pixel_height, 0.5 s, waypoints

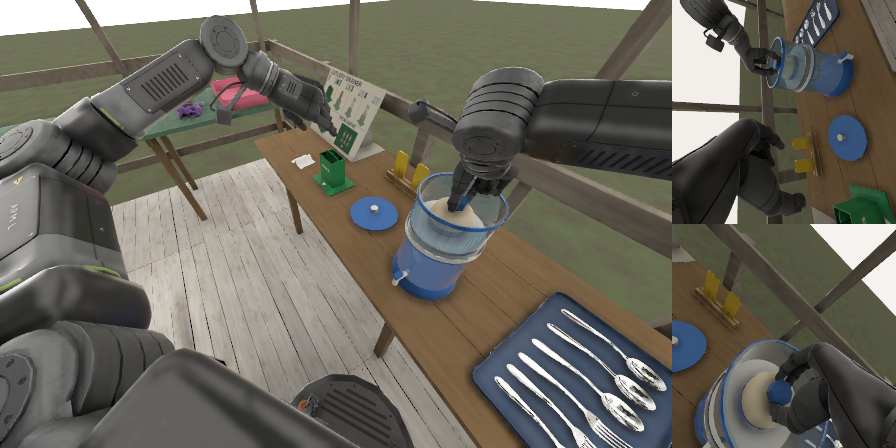R 236 305 331, -1 100 0, 74 0 67, 28, tips 14 24 124, 24 66 125, 6 66 125, -10 43 56, -22 42 51. L -49 244 517, 27 80 54, -90 0 44, 45, tips 15 -6 125, 15 -87 126, 6 -44 74, -10 -41 65, -22 -39 60. Base. Head 24 45. Camera 576, -2 75 67, 100 2 0

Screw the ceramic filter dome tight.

R458200268499565499485t504521494i499490498m500493498r500500500l501500500 L317128331500500500500t500500500i500500500m500500500r500500499l500500500 B500500500
